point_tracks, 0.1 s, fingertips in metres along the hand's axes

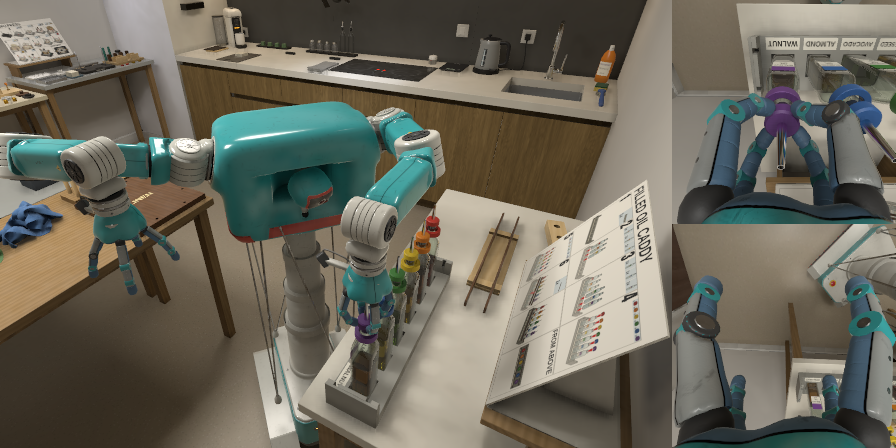R -385 76 760, 2 82 57, 95 -20 25, 126, tips 0 -73 123, 72 0 123, 0 72 123, -72 0 123. L 55 172 726, 2 82 57, -26 -55 79, 27, tips 0 18 123, 20 0 123, 0 -22 123, -20 0 122. Base. Camera 1627, -2 -82 -57
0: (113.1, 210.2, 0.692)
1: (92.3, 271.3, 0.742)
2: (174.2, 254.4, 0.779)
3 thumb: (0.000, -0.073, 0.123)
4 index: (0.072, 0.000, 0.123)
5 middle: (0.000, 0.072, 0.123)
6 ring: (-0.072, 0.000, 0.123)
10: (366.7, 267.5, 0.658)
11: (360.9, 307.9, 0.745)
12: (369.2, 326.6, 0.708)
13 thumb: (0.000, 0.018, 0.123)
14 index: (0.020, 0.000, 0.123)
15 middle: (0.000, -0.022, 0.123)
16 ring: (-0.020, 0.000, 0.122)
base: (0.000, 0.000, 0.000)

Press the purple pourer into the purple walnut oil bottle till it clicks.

0: (113.1, 210.1, 0.692)
1: (92.3, 271.3, 0.742)
2: (174.2, 254.4, 0.779)
10: (366.8, 268.9, 0.660)
11: (361.1, 309.0, 0.747)
12: (369.3, 327.7, 0.710)
13 thumb: (0.000, 0.019, 0.123)
14 index: (0.022, 0.000, 0.123)
15 middle: (0.000, -0.024, 0.123)
16 ring: (-0.021, 0.000, 0.123)
